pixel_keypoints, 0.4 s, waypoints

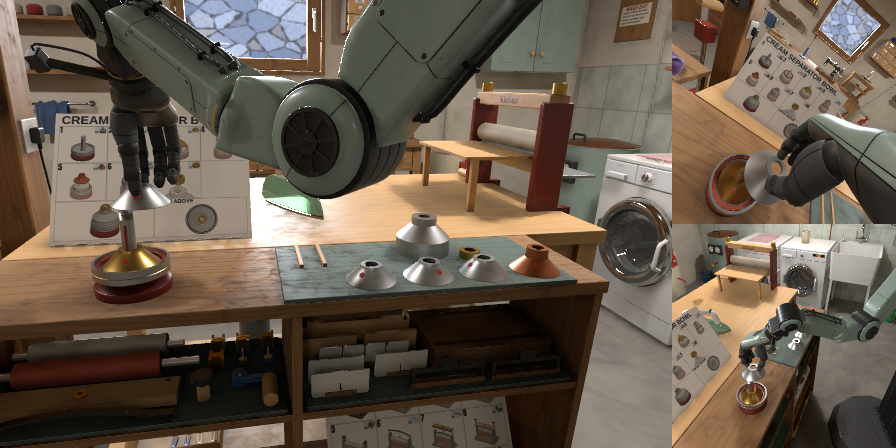R -304 -69 715, -2 96 29, -14 -29 95, 33, tips 29 37 149, 30 87 150, 5 91 150, -16 92 146. Camera 1199, 2 -95 -30

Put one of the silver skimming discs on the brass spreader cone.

R283340506288459517297451497t501510497i499490498m499500500r500500500
